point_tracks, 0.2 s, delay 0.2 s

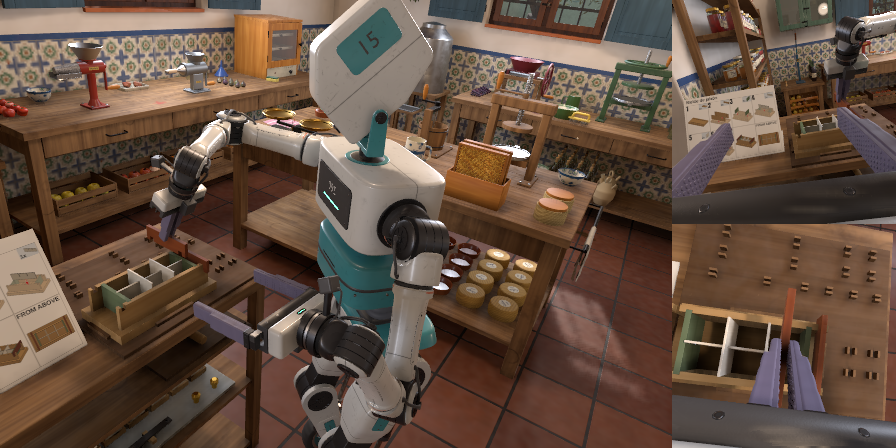R -445 27 1264, -43 65 62, 55 -36 75, 9. L -179 119 829, -82 -25 51, 57 -31 76, 128. Base. Camera 853, 10 -88 -46
0: (176.3, 202.2, 1.189)
1: (161.5, 235.2, 1.253)
2: (170.5, 231.1, 1.275)
10: (285.0, 316.3, 0.768)
11: (260.9, 274.8, 0.885)
12: (197.9, 311.2, 0.772)
base: (0.000, 0.000, 0.000)

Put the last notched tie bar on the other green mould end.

0: (142.9, 214.0, 1.111)
1: (129.9, 247.8, 1.178)
2: (136.9, 244.7, 1.193)
10: (285.1, 316.3, 0.768)
11: (261.0, 274.8, 0.885)
12: (198.1, 311.1, 0.772)
